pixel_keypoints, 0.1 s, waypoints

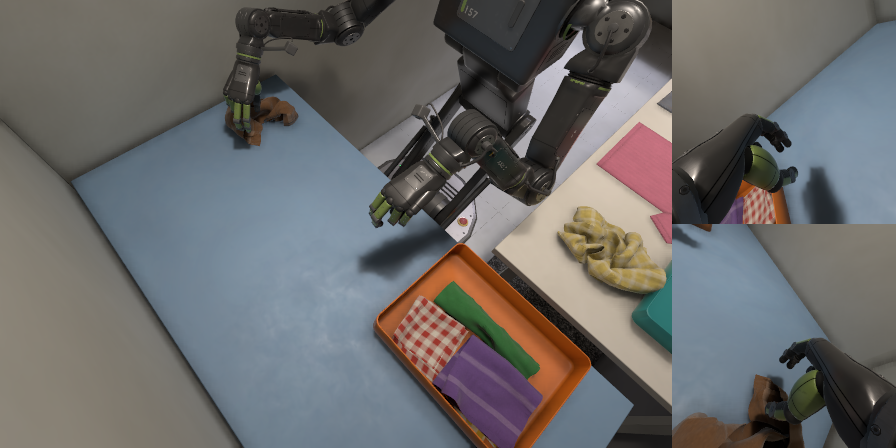R -226 -285 981, -8 53 85, -27 80 -53, 63, tips 16 8 125, 24 86 126, 6 86 126, -10 40 66, -21 39 59. L 103 -20 751, -22 55 80, 78 -39 48, 30, tips 15 -24 125, 24 -69 125, 6 -70 125, -10 -40 66, -21 -39 60. Base. Camera 830, 5 -46 -88

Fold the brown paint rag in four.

R407284503422325505405357503t500498500i499501500m500502499r500500500l500500500 L571426500559476502539492498t500500500i500500500m500500500r500499500l500500500
